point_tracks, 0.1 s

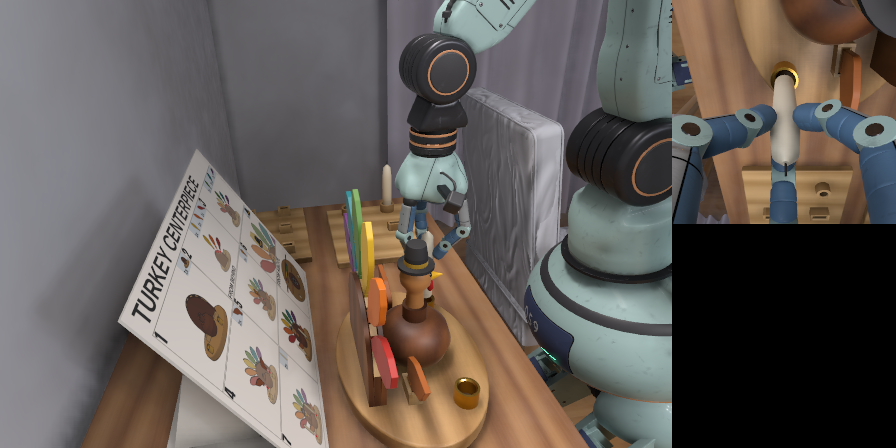R 133 36 651, 6 88 47, -92 -14 37, 14, tips 0 -14 146, 14 8 146, -14 7 145. Base. Camera 481, -6 -88 -47
0: (430.2, 170.2, 0.594)
1: (438.4, 249.5, 0.644)
2: (415.0, 245.6, 0.657)
3: (0.000, -0.014, 0.146)
4: (0.014, 0.008, 0.146)
5: (-0.014, 0.007, 0.145)
base: (0.000, 0.000, 0.000)

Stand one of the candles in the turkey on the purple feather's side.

0: (429.2, 172.5, 0.598)
1: (432.7, 250.8, 0.649)
2: (419.1, 248.6, 0.657)
3: (0.000, -0.003, 0.140)
4: (-0.002, -0.001, 0.137)
5: (0.002, 0.000, 0.137)
